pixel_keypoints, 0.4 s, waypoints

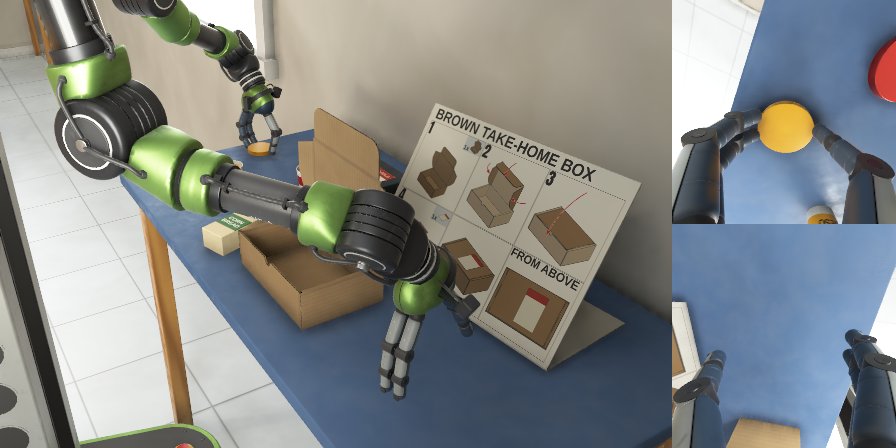R 125 172 941, 13 87 48, -73 41 -55, 126, tips 0 -75 146, 12 74 147, -12 74 147. L -188 -198 1778, 0 87 50, 77 31 -55, 56, tips 0 40 145, 12 -32 147, -12 -34 147. Base. Camera 1528, -1 -87 -49

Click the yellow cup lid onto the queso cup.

R587580500628653500556738500 L395296407408376411389367409t500490499i500507499m500508499 B500500500
